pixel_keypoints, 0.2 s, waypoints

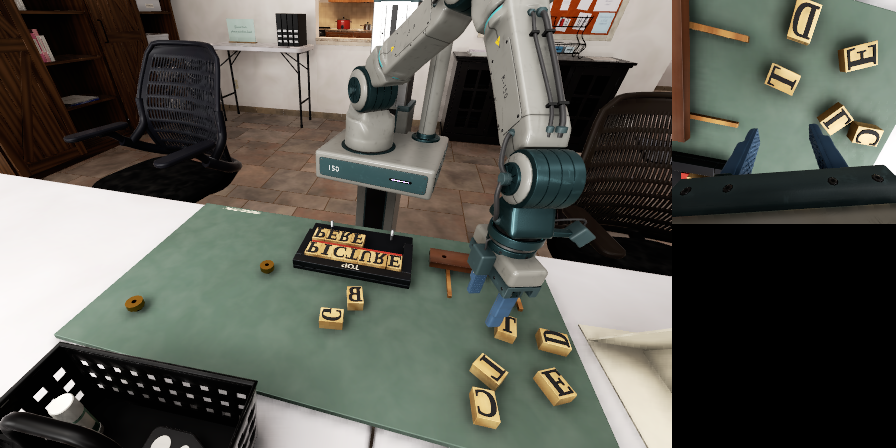R 243 128 495, -2 82 58, 6 58 -82, 58. Base. Camera 476, 1 -82 -57

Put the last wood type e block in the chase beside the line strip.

R719574408670628426702695416 B500500500
